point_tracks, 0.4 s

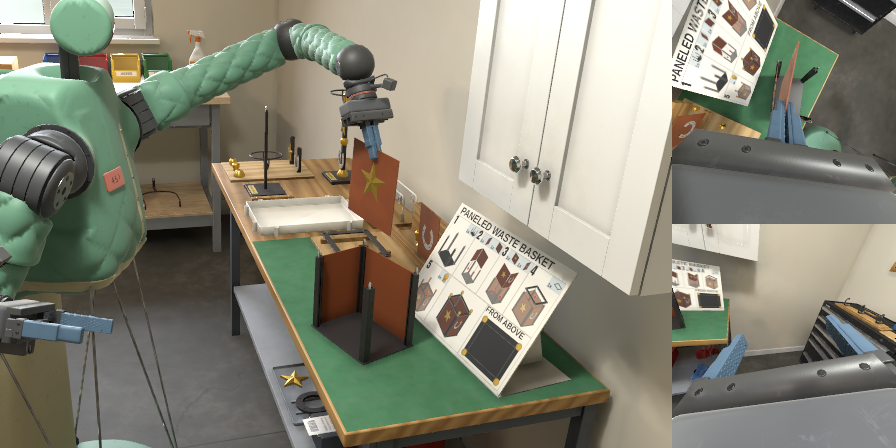R -338 146 946, 99 13 0, 0 -5 -100, 110. L 89 -157 1536, 22 97 -5, -84 16 -51, 2. Camera 846, 5 -93 -37
0: (2.4, 317.2, 0.946)
1: (104.4, 324.5, 1.011)
2: (70.9, 334.1, 0.881)
10: (362.8, 101.0, 1.542)
11: (370.7, 153.4, 1.530)
12: (378.6, 152.3, 1.541)

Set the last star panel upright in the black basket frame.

0: (2.1, 317.9, 0.946)
1: (104.1, 325.2, 1.010)
2: (70.5, 334.7, 0.881)
10: (345.3, 115.7, 1.462)
11: (354.7, 171.1, 1.452)
12: (362.2, 169.8, 1.463)
